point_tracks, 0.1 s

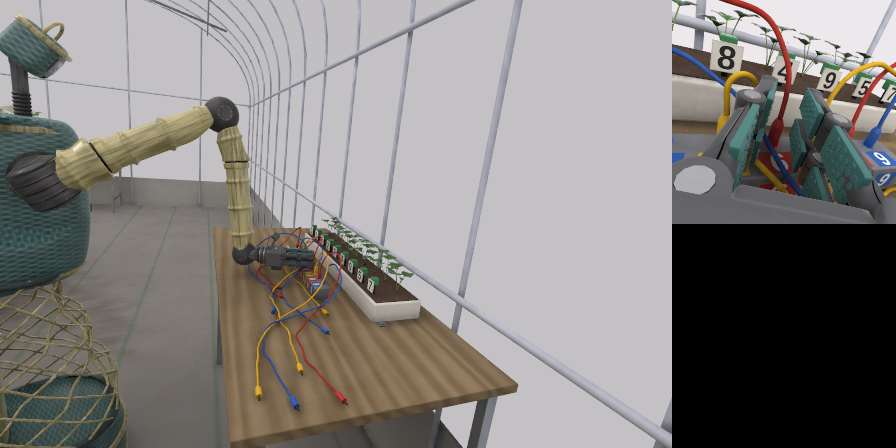R -102 126 1270, 100 9 4, 2 23 -97, 24. Base. Camera 498, 10 -97 -23
0: (274.0, 255.0, 1.265)
1: (307.4, 255.8, 1.291)
2: (306.6, 259.7, 1.248)
base: (0.000, 0.000, 0.000)

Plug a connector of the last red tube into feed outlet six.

0: (267.8, 251.3, 1.262)
1: (301.3, 252.9, 1.289)
2: (300.3, 257.4, 1.247)
